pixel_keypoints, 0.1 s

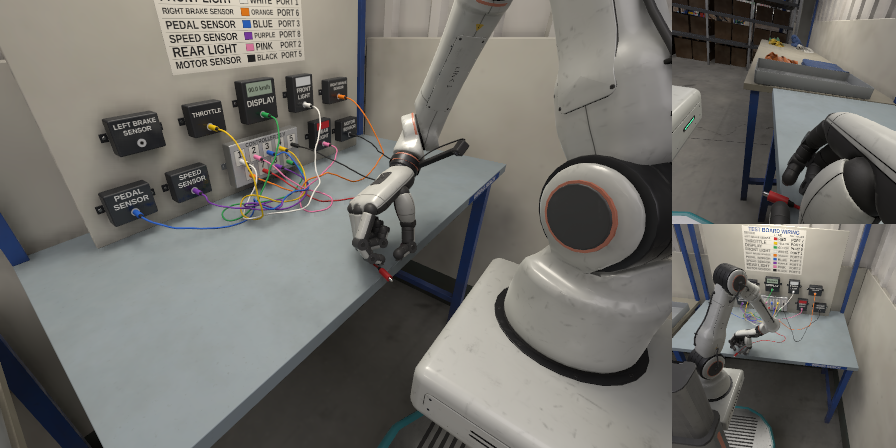R 103 76 636, 11 99 8, -87 13 -48, 10, tips 25 44 155, 25 89 157, 9 62 105, -14 57 94, -30 55 84. Base. Camera 422, -2 -86 -52

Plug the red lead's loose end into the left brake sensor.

R538473506554562500543566506t500500500i500500500m500500500r500500499l500500500 B500500500
